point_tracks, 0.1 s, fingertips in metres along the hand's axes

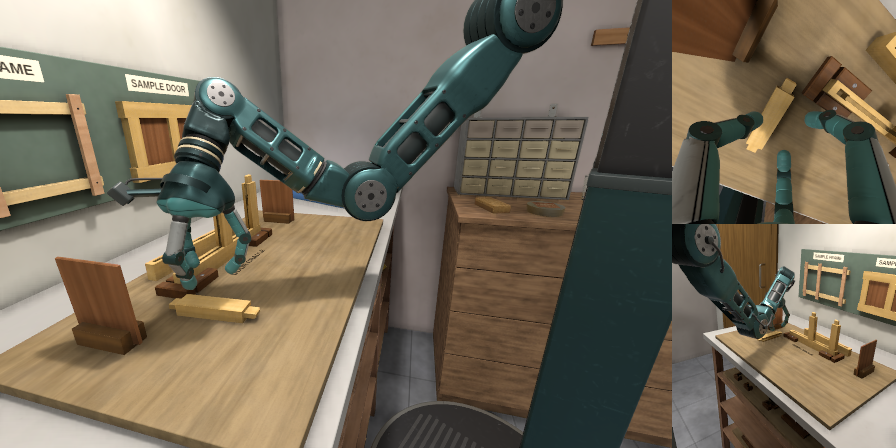R -201 66 472, -5 94 34, 18 -33 93, 57, tips 0 -37 153, 32 18 153, -32 18 152. Base. Camera 1118, -1 -95 -32
0: (195.7, 190.1, 0.431)
1: (188.3, 278.8, 0.437)
2: (217.4, 255.6, 0.508)
3 thumb: (0.000, -0.037, 0.153)
4 index: (0.032, 0.018, 0.153)
5 middle: (-0.032, 0.018, 0.152)
base: (0.000, 0.000, 0.000)

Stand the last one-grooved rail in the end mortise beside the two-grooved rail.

0: (190.1, 195.4, 0.426)
1: (186.3, 285.8, 0.430)
2: (216.2, 261.8, 0.501)
3 thumb: (0.000, -0.036, 0.153)
4 index: (0.033, 0.018, 0.152)
5 middle: (-0.032, 0.018, 0.153)
